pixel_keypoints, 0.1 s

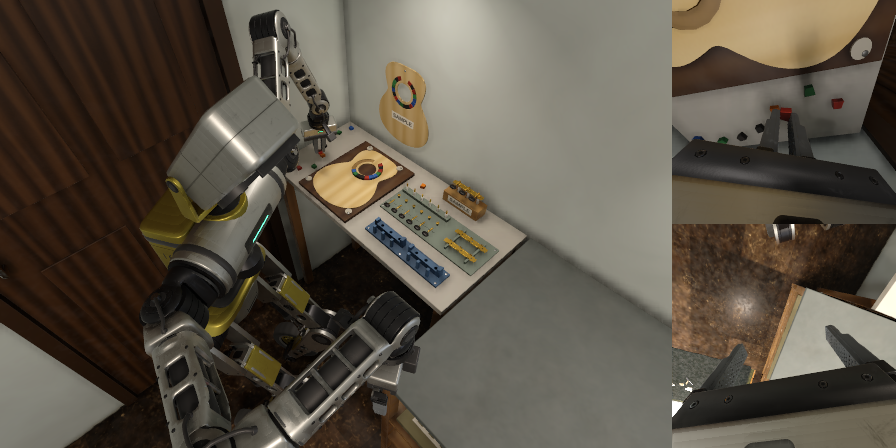R 93 267 723, 8 65 76, 31 -74 60, 110. L -57 -262 1421, 0 53 85, -96 24 -15, 13. Base. Camera 950, -8 -65 -76

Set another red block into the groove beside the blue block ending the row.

R553681500 L499355478496394481501393478 B500500500
